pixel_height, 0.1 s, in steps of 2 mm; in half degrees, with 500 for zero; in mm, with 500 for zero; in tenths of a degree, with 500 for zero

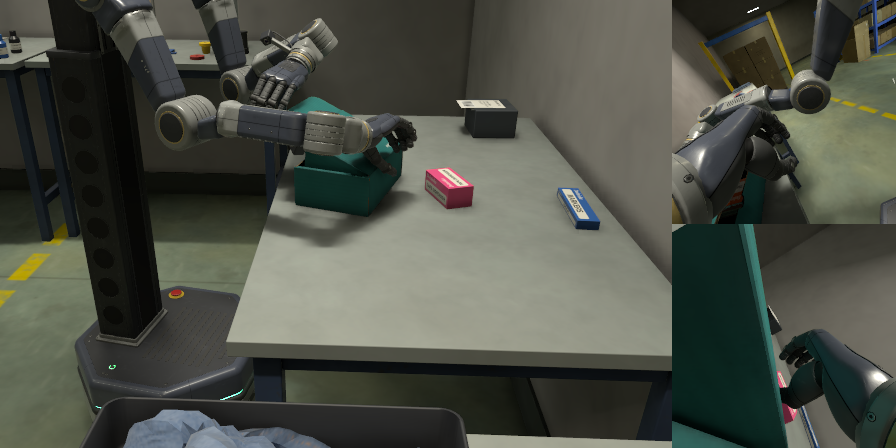R 118 416 1160, 57 76 32, 26 -53 81, 44, tips 14 18 124, 21 76 125, 4 77 125, -13 77 121, -28 79 109. L -153 360 1242, -37 88 -30, 23 40 89, 30, tips 15 -24 124, 21 -70 126, 4 -70 125, -12 -70 122, -28 -72 109. Base. Camera 1299, 0 44 90, 100 -1 0

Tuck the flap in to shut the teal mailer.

R393158441500500500501t501499500i500500500m500500500r500500500l500500500 L262121466498501498499i500501499m500500500r500500500l500500500 B500500500
